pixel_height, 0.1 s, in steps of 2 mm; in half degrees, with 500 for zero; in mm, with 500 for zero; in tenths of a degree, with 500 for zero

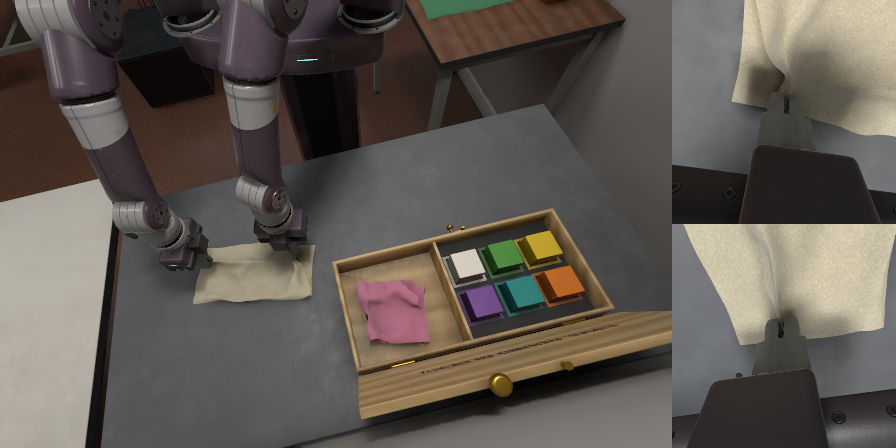R -365 665 270, 1 100 0, 0 0 -100, 2. L -166 664 298, 1 100 0, -100 1 0, 2. Base. Camera 1475, -9 88 46, 99 10 0

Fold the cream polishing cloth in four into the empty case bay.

R205260401500500500520 L293245400500500500520 B500500500
